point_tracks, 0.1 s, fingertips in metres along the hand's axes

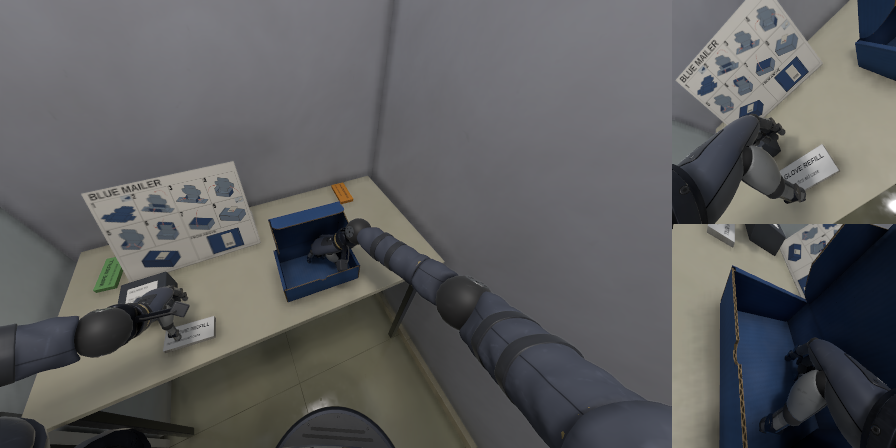R -44 136 820, -1 65 76, -96 -22 18, 66, tips 16 -11 122, 15 97 126, 6 44 74, -10 40 66, -21 39 60. L -391 230 602, 0 68 73, 30 70 -65, 85, tips 15 3 125, 21 -97 125, 4 -97 125, -13 -98 121, -27 -97 106. Base. Camera 704, 0 -69 -73
0: (320.8, 242.0, 0.729)
1: (334.2, 266.2, 0.813)
2: (310.1, 259.8, 0.828)
3 thumb: (0.016, -0.011, 0.122)
4 index: (0.015, 0.097, 0.126)
5 middle: (0.006, 0.044, 0.074)
6 ring: (-0.010, 0.040, 0.066)
7 little: (-0.021, 0.039, 0.060)
10: (151.4, 292.3, 0.515)
11: (175.5, 336.3, 0.568)
12: (180.8, 296.2, 0.637)
13 thumb: (0.015, 0.003, 0.125)
14 index: (0.021, -0.097, 0.125)
15 middle: (0.004, -0.097, 0.125)
16 ring: (-0.013, -0.098, 0.121)
17 little: (-0.027, -0.097, 0.106)
base: (0.000, 0.000, 0.000)

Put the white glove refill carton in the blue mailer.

0: (316.3, 244.5, 0.733)
1: (329.6, 268.5, 0.816)
2: (306.3, 262.0, 0.831)
3 thumb: (0.019, -0.008, 0.123)
4 index: (0.016, 0.098, 0.125)
5 middle: (0.006, 0.043, 0.075)
7 little: (-0.021, 0.039, 0.059)
10: (153.7, 300.7, 0.530)
11: (177.1, 342.9, 0.583)
12: (181.7, 303.2, 0.652)
17 little: (-0.028, -0.098, 0.105)
